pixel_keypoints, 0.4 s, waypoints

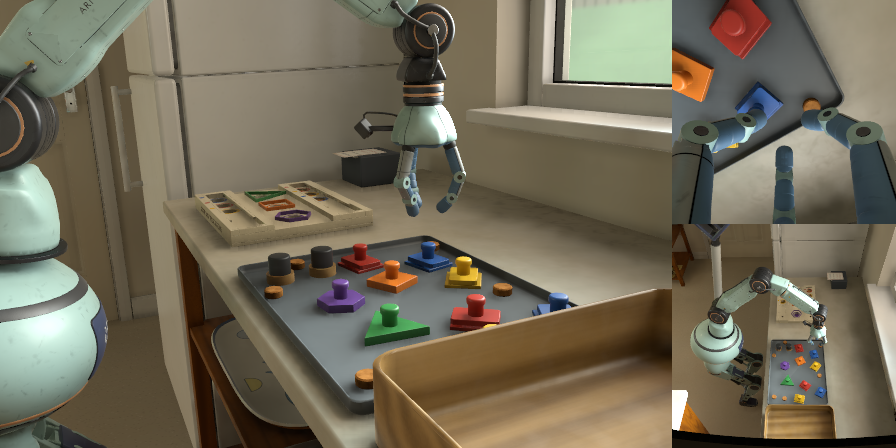R 134 -32 986, 4 96 26, 66 -22 71, 37, tips 0 -27 147, 23 14 147, -23 13 147. Base. Camera 321, -5 -96 -26

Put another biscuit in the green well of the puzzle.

R657382342639523352670513341t500500500i501501500m500500500
